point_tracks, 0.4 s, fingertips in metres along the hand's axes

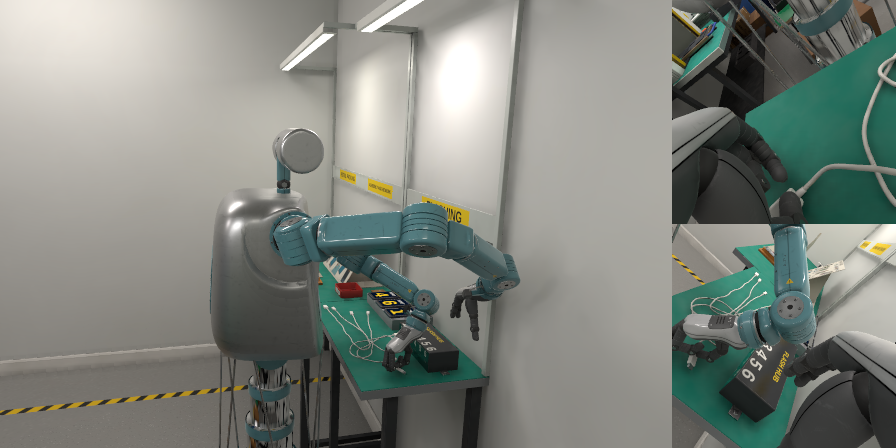R 342 267 1264, -5 95 30, -22 -30 93, 96, tips 15 -12 123, 21 106 124, 4 106 125. L 184 438 1424, 2 97 22, 80 -15 58, 5, tips 18 -33 107, 18 -61 108, 6 -44 74. Base. Camera 706, 2 -98 -19
0: (469.8, 282.1, 1.228)
1: (474.4, 334.8, 1.211)
2: (453.9, 313.0, 1.318)
3 thumb: (0.015, -0.012, 0.123)
4 index: (0.021, 0.106, 0.124)
5 middle: (0.004, 0.106, 0.125)
10: (396.8, 332.5, 1.397)
11: (399.4, 368.2, 1.431)
12: (393.5, 370.9, 1.417)
13 thumb: (0.018, -0.033, 0.107)
14 index: (0.018, -0.061, 0.108)
15 middle: (0.006, -0.044, 0.074)
base: (0.000, 0.000, 0.000)

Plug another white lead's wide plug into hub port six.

0: (469.7, 282.0, 1.228)
1: (474.4, 334.8, 1.211)
2: (453.8, 312.9, 1.318)
10: (396.4, 333.8, 1.396)
11: (399.0, 369.5, 1.430)
12: (393.0, 372.2, 1.415)
15 middle: (0.006, -0.044, 0.075)
